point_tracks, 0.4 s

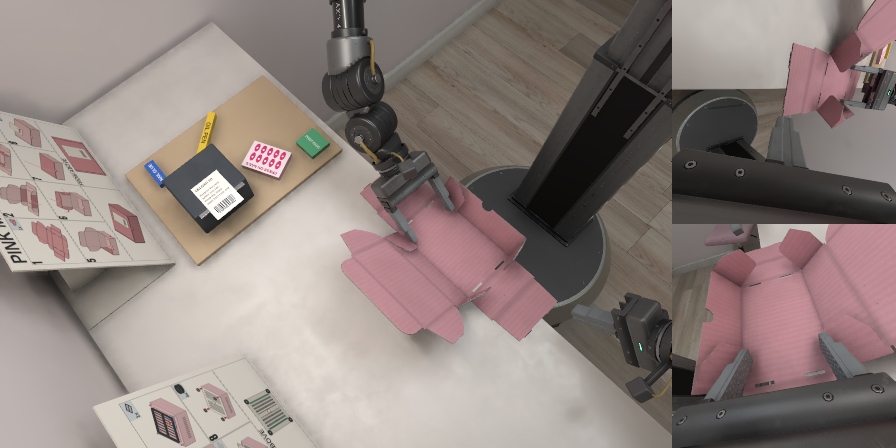R 176 -8 916, 55 78 31, -76 62 -21, 85. L 407 148 807, -50 -15 85, -45 -80 -40, 0. Base. Camera 864, -7 -40 -91
0: (396.0, 166.9, 0.879)
1: (448.3, 202.1, 0.927)
2: (408.2, 236.2, 0.905)
10: (658.3, 338.0, 0.704)
11: (579.7, 308.1, 0.803)
12: (582.6, 316.9, 0.811)
base: (0.000, 0.000, 0.000)

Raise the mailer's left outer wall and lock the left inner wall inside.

0: (396.2, 168.4, 0.885)
1: (447.4, 203.2, 0.935)
2: (407.5, 237.1, 0.912)
10: (633.6, 336.6, 0.749)
11: (562.0, 308.3, 0.848)
12: (565.0, 316.7, 0.856)
